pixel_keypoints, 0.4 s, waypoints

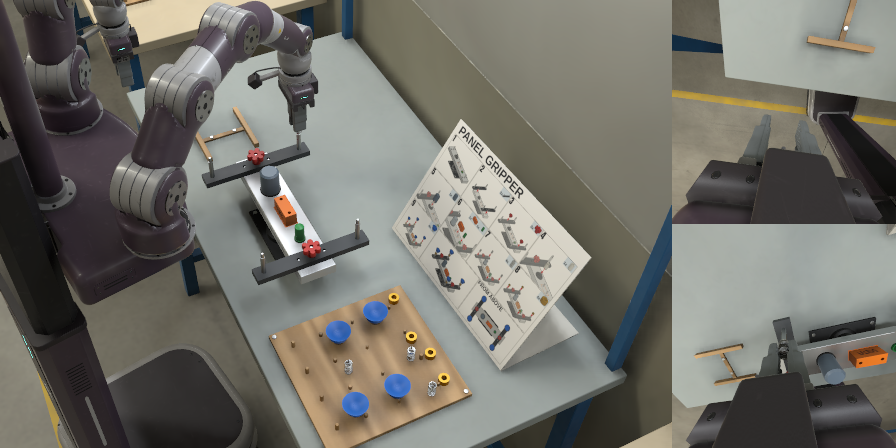R -85 -226 1931, 0 67 74, 39 68 -62, 14. L -494 -348 2031, 0 67 74, 39 69 -61, 37. Base. Camera 1448, 0 -67 -74

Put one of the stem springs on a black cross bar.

R459289504459348501463356506 L280213500
